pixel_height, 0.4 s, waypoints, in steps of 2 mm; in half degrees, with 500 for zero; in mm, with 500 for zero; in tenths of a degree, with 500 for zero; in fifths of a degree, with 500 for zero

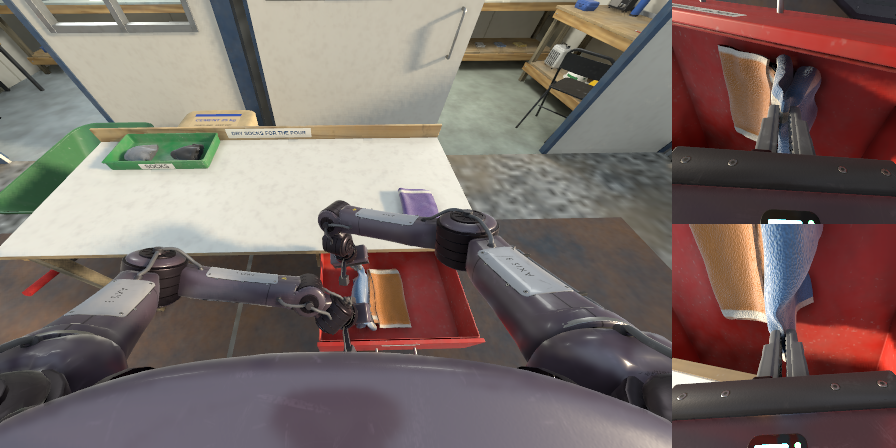R 74 715 328, 33 94 9, -94 34 -1, 4. L 74 716 169, 39 90 19, -91 40 -1, 10. Base. Head 0 54. Camera 1507, 0 81 58, 100 0 0

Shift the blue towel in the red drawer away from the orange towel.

R353263408500500501496 L356312407500500500496 B500500500
